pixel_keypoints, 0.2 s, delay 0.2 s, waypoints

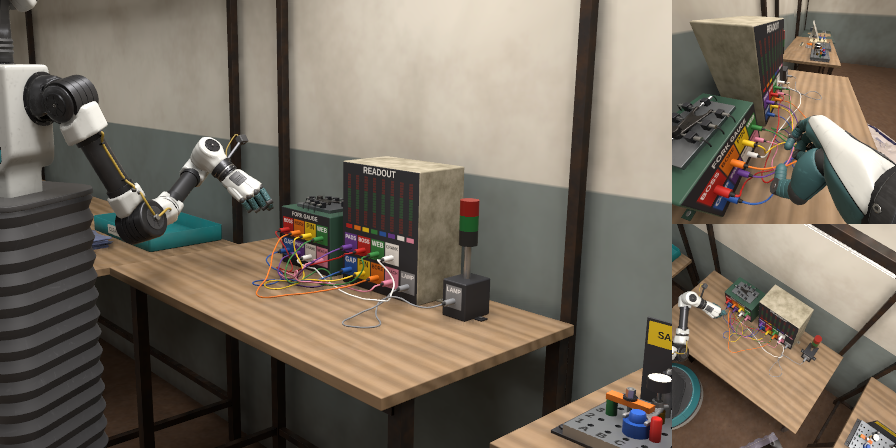R -193 -38 2100, 44 75 50, 59 17 -79, 13, tips 18 27 106, 18 66 108, 6 44 75, -10 40 66, -22 40 59. Base. Camera 1435, 0 -98 -21

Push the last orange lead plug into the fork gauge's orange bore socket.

R400416490419467488424469491t500500500i500500500m501500501r500500500l500500499 B500500500
